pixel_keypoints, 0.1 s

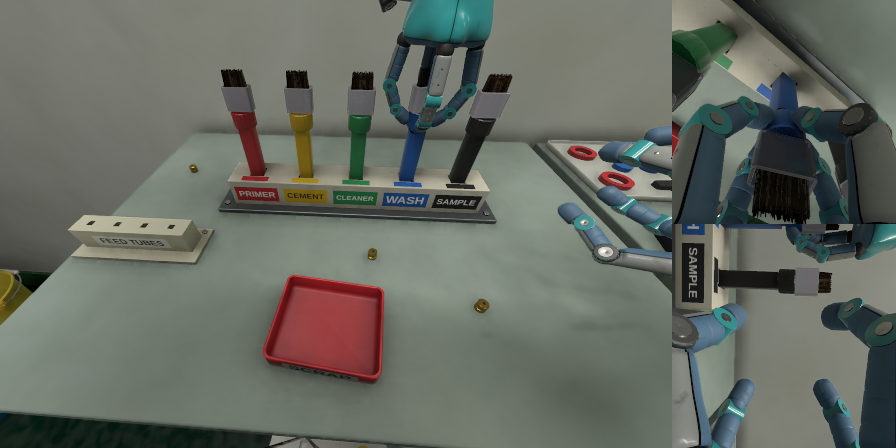R 248 -40 217, -38 -62 69, 62 -72 -30, 68, tips 0 -41 123, 41 0 123, 0 41 123, -41 0 123. L 105 -134 303, -1 69 73, 16 -72 68, 21, tips 0 17 122, 18 0 122, 0 -17 122, -16 0 122. Base. Head 12 46. Camera 269, 0 -69 -72

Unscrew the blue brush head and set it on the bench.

R924590500731487503831365496t500500500i500500500m500500500r500500500 L619138498578331481590343516t500473480i462500468m500539466r538500466 B500500500
